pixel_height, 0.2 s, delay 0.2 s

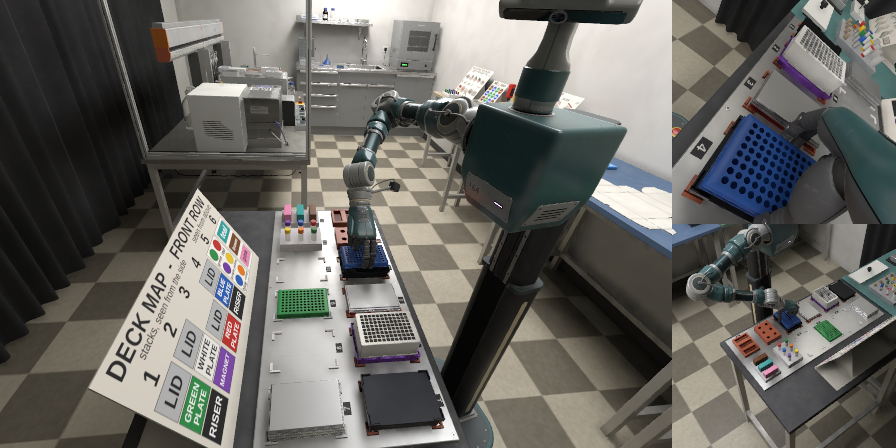R 110 560 705, 0 100 0, 11 0 -99, 77, tips 15 0 125, 23 92 125, 6 93 125, -10 43 56, -22 42 51. Base. Camera 613, 3 55 84, 100 -5 0

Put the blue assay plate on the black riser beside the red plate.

R363254049500500500485t501521500i499488500m499490500r500499500l500500500
